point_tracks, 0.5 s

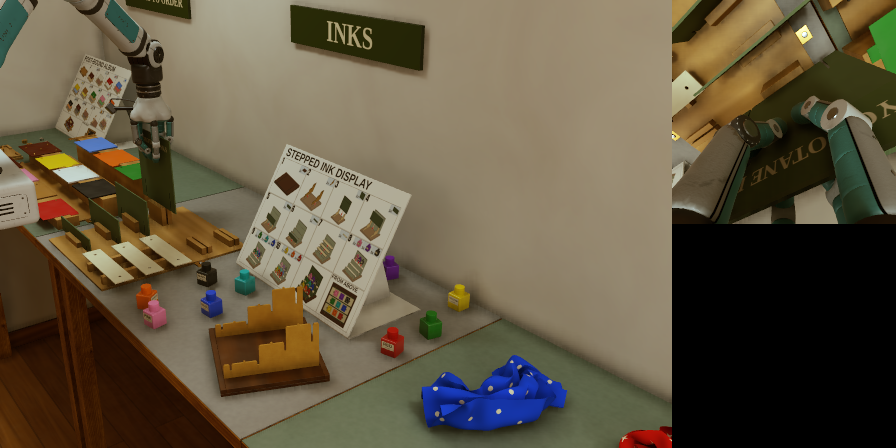R -462 -179 1897, 0 92 39, 79 -24 57, 2, tips 0 -9 147, 24 -9 149, 6 7 146, -6 7 146, -24 -9 149. Base. Camera 1617, 0 -92 -38
0: (149.4, 106.2, 1.850)
1: (149.6, 153.3, 1.890)
2: (157.8, 151.7, 1.903)
3: (0.000, -0.009, 0.147)
4: (0.024, -0.009, 0.149)
5: (0.006, 0.007, 0.146)
6: (-0.006, 0.007, 0.146)
7: (-0.024, -0.009, 0.149)
base: (0.000, 0.000, 0.000)

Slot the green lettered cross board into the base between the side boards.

0: (148.9, 99.6, 1.845)
1: (149.6, 147.0, 1.885)
2: (156.9, 145.6, 1.897)
3: (0.000, -0.007, 0.146)
4: (0.024, -0.006, 0.149)
5: (0.001, 0.002, 0.143)
6: (-0.001, 0.002, 0.143)
7: (-0.025, -0.006, 0.149)
